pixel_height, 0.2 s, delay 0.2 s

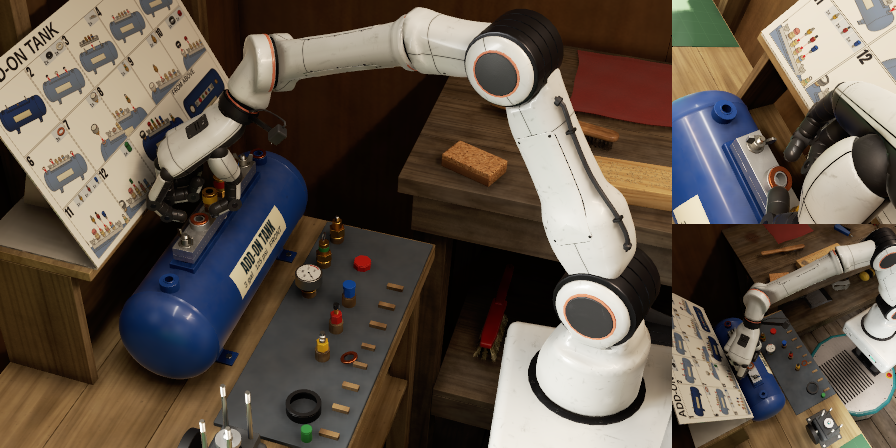R -217 1033 1295, 0 100 0, -97 0 -26, 18, tips 25 39 154, 24 95 156, 9 61 105, -14 57 94, -30 55 85. Base. Camera 1263, 0 63 78, 100 -1 0

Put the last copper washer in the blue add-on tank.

R225212257505532500501t500500500i500501500m500500499r500500500l500500500 B500500500
